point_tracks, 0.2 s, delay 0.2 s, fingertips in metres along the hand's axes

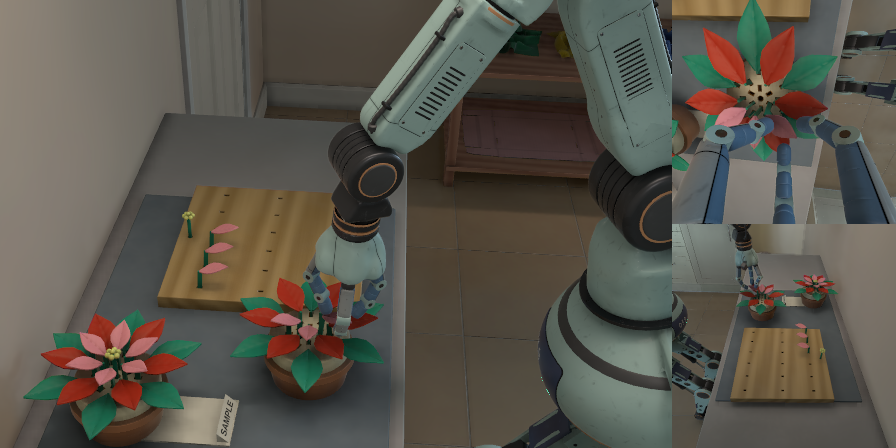R 7 121 1238, -11 77 62, 84 41 -35, 31, tips 0 -22 146, 21 13 147, -21 12 147. Base. Camera 976, 2 -81 -59
0: (350.9, 245.0, 1.164)
1: (324.2, 303.8, 1.247)
2: (356.0, 320.3, 1.229)
3 thumb: (0.000, -0.022, 0.146)
4 index: (0.021, 0.013, 0.147)
5 middle: (-0.021, 0.012, 0.147)
base: (0.000, 0.000, 0.000)

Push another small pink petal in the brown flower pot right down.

0: (353.4, 246.3, 1.162)
1: (325.7, 304.4, 1.246)
2: (356.6, 321.1, 1.228)
3 thumb: (0.000, -0.023, 0.146)
4 index: (0.020, 0.012, 0.146)
5 middle: (-0.020, 0.011, 0.147)
